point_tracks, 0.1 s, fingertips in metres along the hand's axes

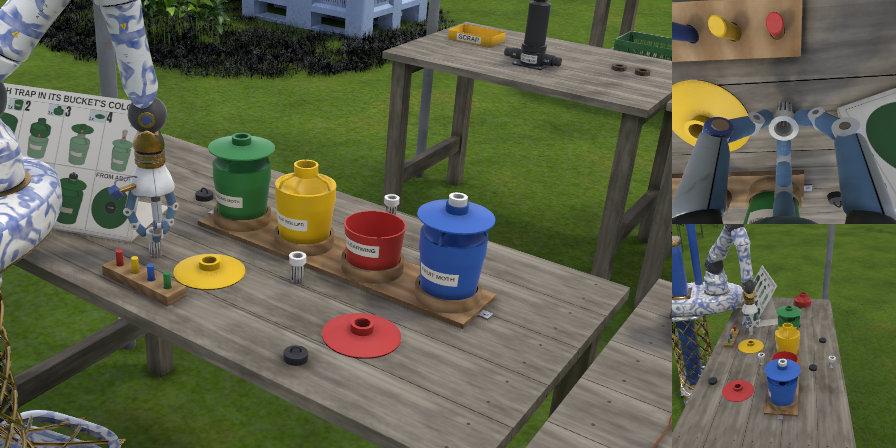R -372 14 1782, -4 90 44, -36 -42 83, 29, tips 0 -23 146, 20 11 146, -19 11 146. Base. Camera 875, 4 -90 -44
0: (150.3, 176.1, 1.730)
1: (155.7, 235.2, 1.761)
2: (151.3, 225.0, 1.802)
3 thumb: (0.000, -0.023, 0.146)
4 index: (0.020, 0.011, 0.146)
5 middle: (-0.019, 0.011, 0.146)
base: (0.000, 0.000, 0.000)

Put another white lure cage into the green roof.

0: (150.5, 172.5, 1.727)
1: (155.2, 229.9, 1.766)
2: (152.3, 223.3, 1.793)
3 thumb: (0.000, -0.001, 0.135)
4 index: (-0.007, -0.004, 0.129)
5 middle: (0.008, -0.004, 0.129)
